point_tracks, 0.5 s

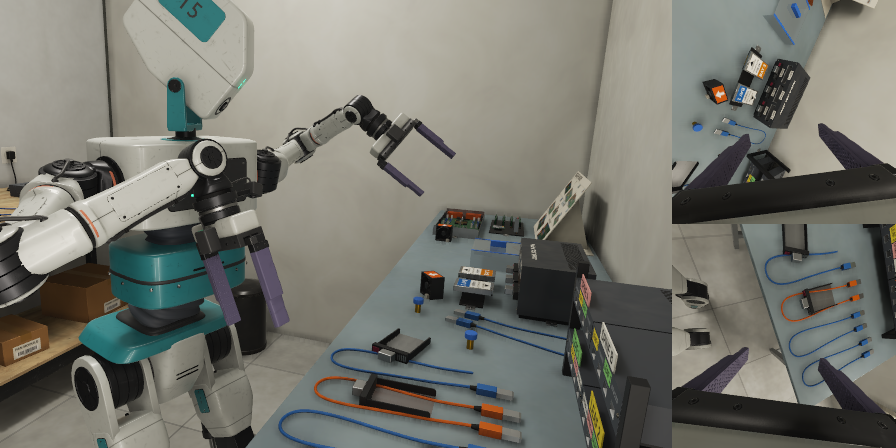R -131 149 812, 30 95 10, 67 -13 -73, 128. L 255 -134 1312, 77 64 -7, 64 -74 19, 124. Base. Camera 478, 4 -98 -22
0: (229.7, 245.0, 0.800)
1: (229.7, 315.5, 0.866)
2: (280.7, 316.1, 0.758)
10: (397.8, 142.2, 1.320)
11: (450.2, 151.4, 1.326)
12: (416.7, 191.8, 1.298)
base: (0.000, 0.000, 0.000)

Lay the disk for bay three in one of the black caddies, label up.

0: (231.1, 246.1, 0.802)
1: (229.7, 317.3, 0.866)
2: (280.7, 317.7, 0.757)
10: (423.3, 167.0, 1.356)
11: (463.2, 189.4, 1.389)
12: (440.6, 213.3, 1.333)
